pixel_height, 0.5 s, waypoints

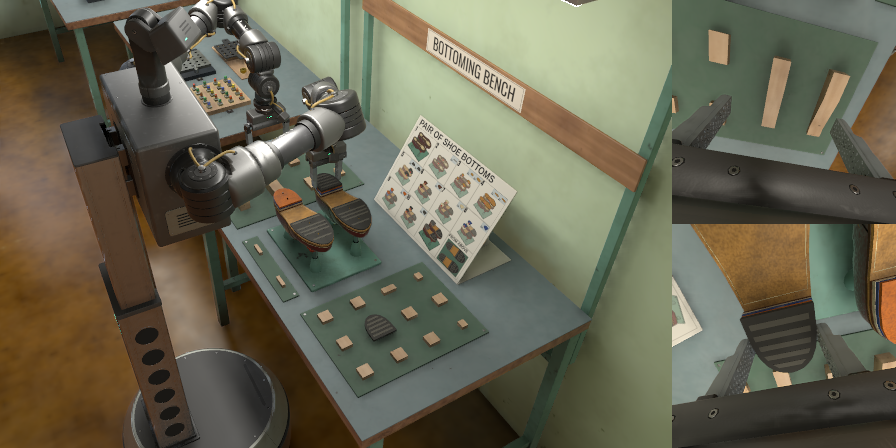R -27 1158 1528, 0 100 0, -87 0 -49, 68. L -206 1123 1665, 0 100 0, -87 0 -49, 108. Base. Camera 1315, 0 66 75, 100 0 0

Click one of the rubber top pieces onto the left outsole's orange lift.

R325178157500500500511 L268142191
